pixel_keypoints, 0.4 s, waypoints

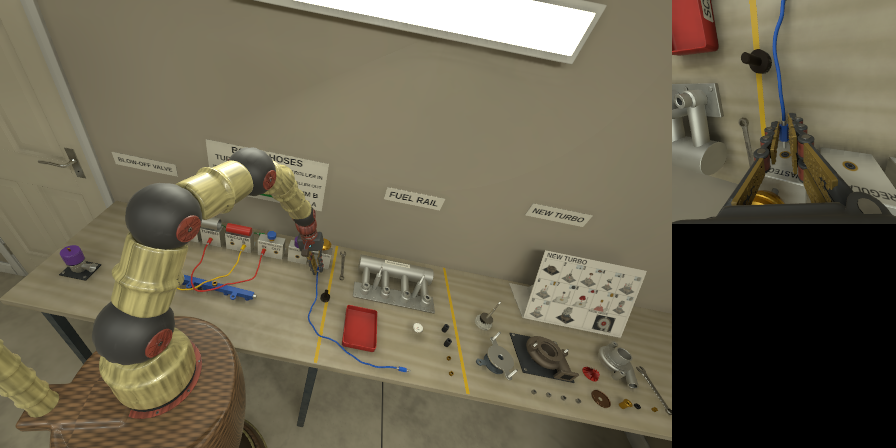R -76 182 1272, 14 77 62, -98 4 18, 13. Base. Camera 1867, 15 -75 -64

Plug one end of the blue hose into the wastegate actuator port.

R475530509484560510479560508 B500500500
